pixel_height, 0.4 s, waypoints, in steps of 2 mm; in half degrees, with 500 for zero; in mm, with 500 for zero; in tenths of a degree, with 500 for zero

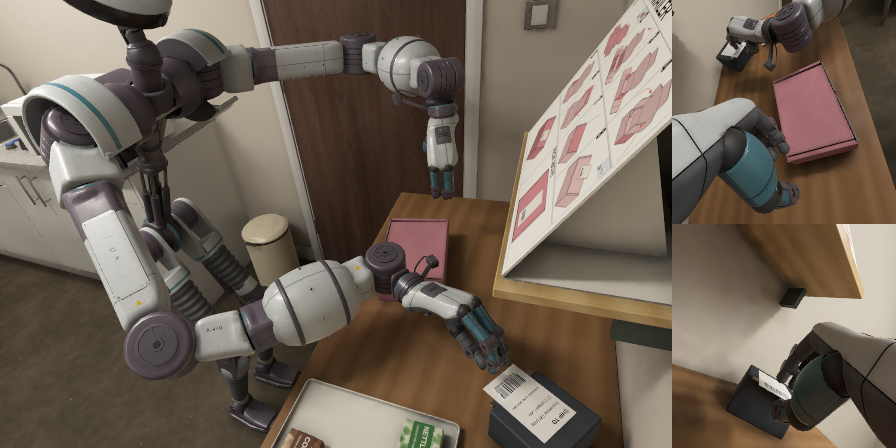R 159 643 452, 41 67 -62, 37 -74 -56, 26, tips 21 35 153, 30 81 155, 6 81 155. L 165 564 918, 0 95 31, 0 -31 95, 45, tips 21 -25 153, 30 -91 155, 6 -91 155. Base. Camera 1576, -9 58 81, 99 16 0

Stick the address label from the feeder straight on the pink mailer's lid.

R503375460500500500501t500500500i500500500m500500500 L436181506500500500501t500500500i500501500m500500500 B500500500
